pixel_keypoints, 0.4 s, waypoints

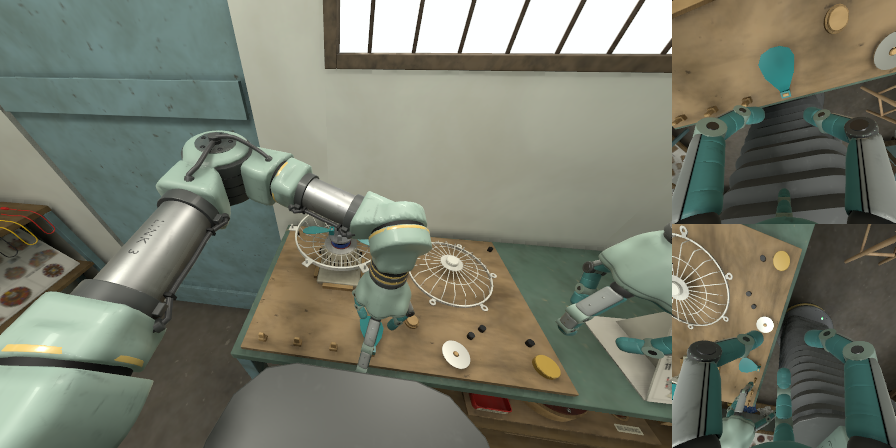R 357 136 311, 1 76 65, -34 61 -72, 54, tips 0 -35 146, 31 18 146, -31 18 147. L 79 204 448, -3 81 58, 99 -5 11, 102, tips 0 34 146, 29 -17 147, -95 -55 130. Base. Camera 593, 0 -77 -64

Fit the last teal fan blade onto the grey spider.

R837562500741608504769687494t500500500i501500500m500500500 L540643653558673649509706599t500501499i501499500m500500500 B500500500
